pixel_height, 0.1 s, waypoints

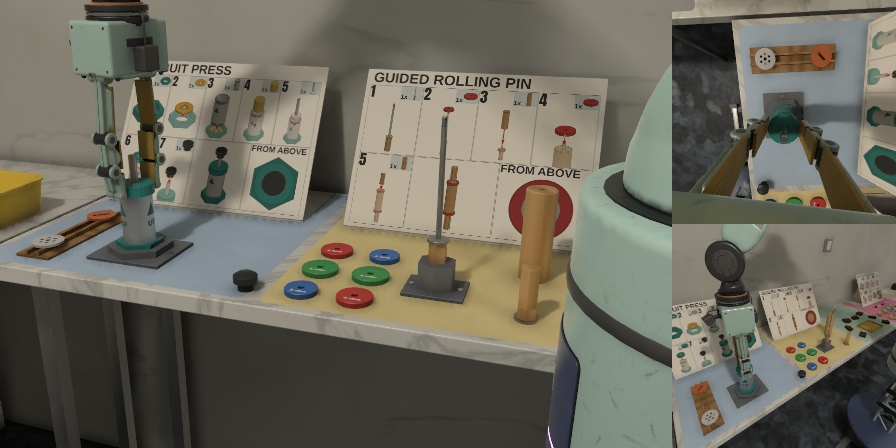R -320 292 1053, 0 100 0, 49 0 87, 61. Base. Camera 419, 0 33 94, 100 0 0

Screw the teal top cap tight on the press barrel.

R132176128500501500513 B500500500
